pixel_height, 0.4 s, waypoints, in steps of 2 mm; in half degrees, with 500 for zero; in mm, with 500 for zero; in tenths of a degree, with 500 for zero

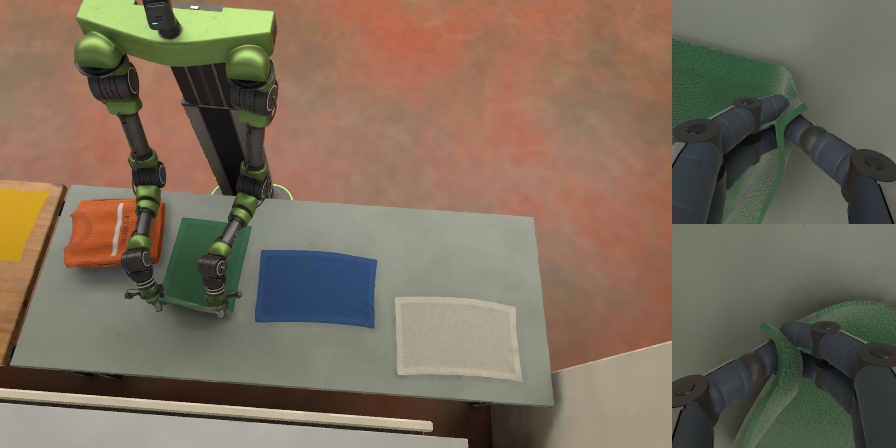R -624 1707 435, -1 100 -9, -33 8 94, 0, tips 0 -5 141, 12 6 144, -12 8 145. L -387 1706 411, -1 100 -9, 8 -9 -99, 0, tips 0 6 145, 12 -5 147, -12 -5 147. Base. Camera 2599, 1 91 40, 100 -2 0

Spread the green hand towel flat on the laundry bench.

R160299446500500500500t500515492i500487493m500485492 L223305446500500500500t500474483i500521488m500521488 B507500500
